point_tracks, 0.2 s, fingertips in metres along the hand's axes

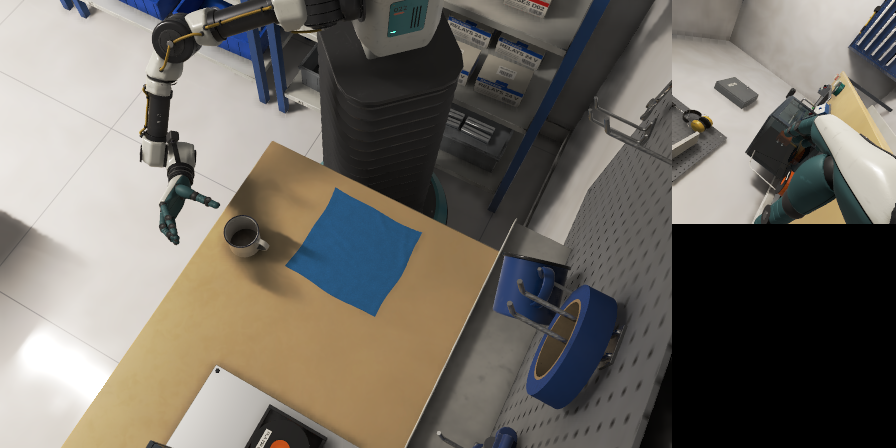R -324 -12 1466, 71 55 -44, -70 57 -44, 96, tips 15 -12 123, 21 106 124, 3 106 125, -13 107 122, -28 102 103. Camera 1543, 0 -40 -92
0: (162.3, 190.4, 1.518)
1: (213.4, 203.8, 1.491)
2: (173.0, 232.3, 1.440)
3 thumb: (0.015, -0.012, 0.123)
4 index: (0.021, 0.106, 0.124)
5 middle: (0.003, 0.106, 0.125)
6 ring: (-0.013, 0.107, 0.122)
7 little: (-0.028, 0.102, 0.103)

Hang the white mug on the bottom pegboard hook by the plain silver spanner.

0: (161.7, 187.8, 1.530)
1: (215.2, 199.5, 1.520)
2: (179.6, 231.4, 1.469)
3 thumb: (0.015, -0.012, 0.124)
5 middle: (0.004, 0.106, 0.125)
7 little: (-0.028, 0.105, 0.102)
